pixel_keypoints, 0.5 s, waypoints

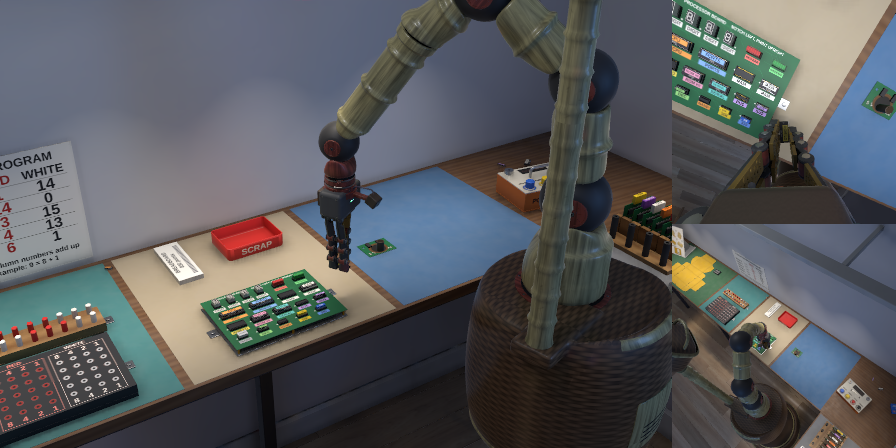R 12 76 1681, 2 87 49, 49 -44 75, 13. Base. Camera 990, -1 -87 -49

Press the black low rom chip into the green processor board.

R448502465451581468450574464 B500500500
